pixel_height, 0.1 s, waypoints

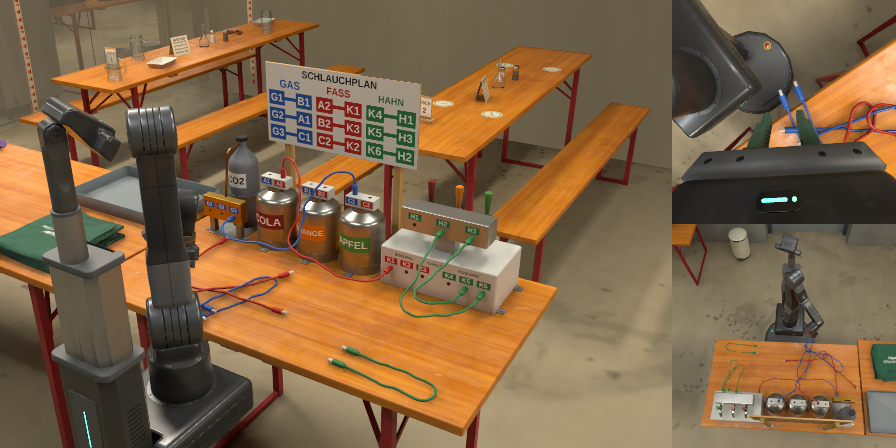R -417 976 1662, -14 98 -16, -45 8 89, 35. Base. Camera 1099, 0 43 90, 100 1 0

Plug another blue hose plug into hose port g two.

R174298100505463506500 B500500500
